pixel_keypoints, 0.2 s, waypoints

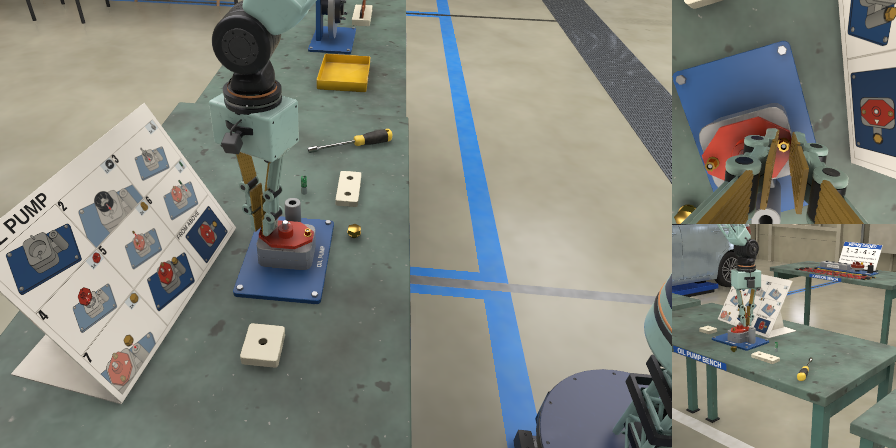R -135 -8 957, -2 77 63, -87 -33 37, 14. Camera 691, 2 -78 -63

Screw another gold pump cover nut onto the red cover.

R423410500436493505419490495
